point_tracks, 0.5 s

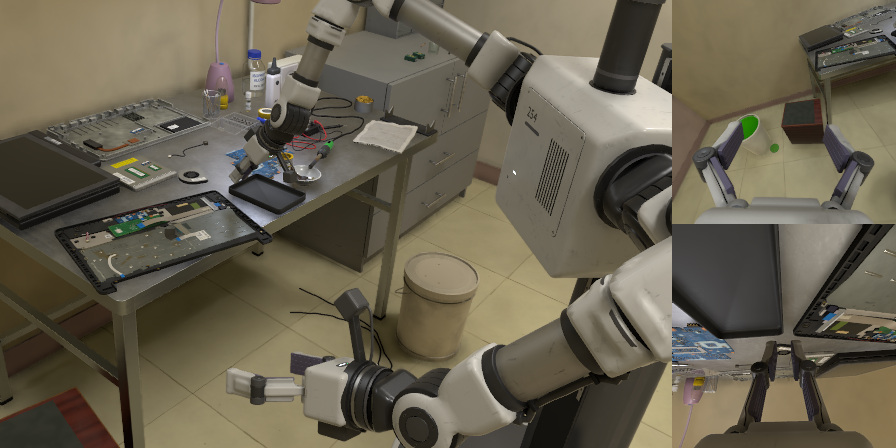R -224 -116 1538, -58 51 63, -54 33 -77, 18. L -83 165 744, -81 -6 58, 58 -1 82, 96. Camera 1511, 10 -86 -50
0: (265.5, 143.1, 1.462)
1: (244.3, 171.1, 1.552)
2: (233.7, 175.6, 1.523)
10: (349.4, 390.9, 0.674)
11: (293.8, 360.3, 0.791)
12: (224.8, 379.6, 0.696)

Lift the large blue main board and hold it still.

0: (269.2, 136.0, 1.493)
1: (264.0, 169.0, 1.606)
2: (222.0, 161.9, 1.534)
10: (349.3, 391.0, 0.675)
11: (293.7, 360.4, 0.791)
12: (224.7, 379.7, 0.696)
